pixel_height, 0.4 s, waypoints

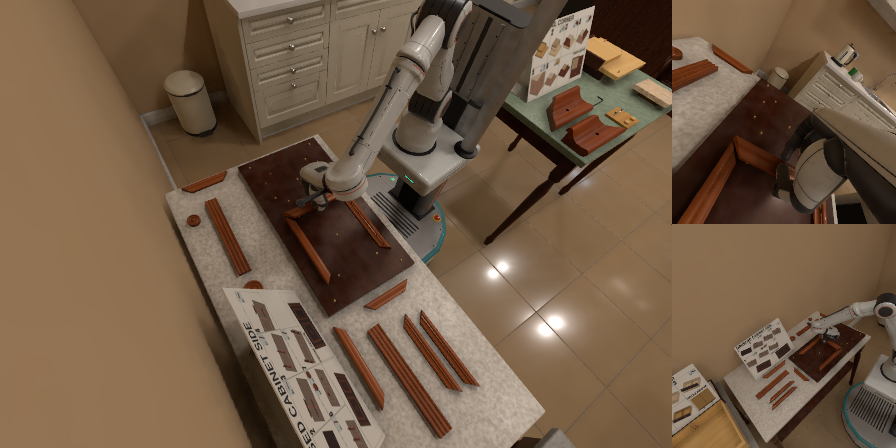R -15 819 572, 0 100 0, -45 -1 89, 0, tips 24 51 155, 26 79 158, 9 64 89, -15 61 79, -31 59 72. Base. Camera 873, 6 86 51, 100 -7 0

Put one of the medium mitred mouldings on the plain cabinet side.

R312203041500502500500t502510495i502490495m500500500r500500500l501500500 B500500500
